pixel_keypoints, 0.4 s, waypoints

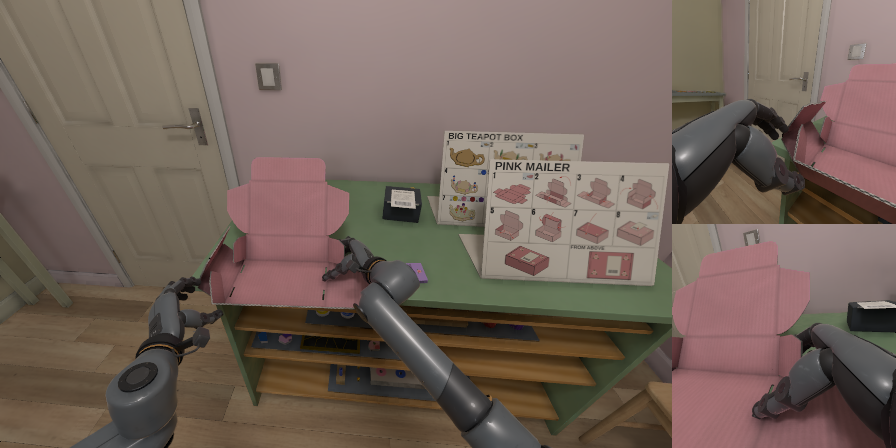R -6 100 734, -69 37 62, 16 -76 63, 87, tips 27 -3 124, 28 100 125, 6 101 125, -17 101 121. L -279 161 584, 24 5 97, 72 66 -21, 66, tips 17 -5 124, 27 -88 125, 6 -88 124, -16 -88 121. Base. Camera 1323, 0 -82 -57

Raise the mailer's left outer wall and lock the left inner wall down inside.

R529532526494587508495532515t478488494i500504499m500500500r500500500 L319634503382633503355590503t500500500i500499500m500500500r500500501 B500500500
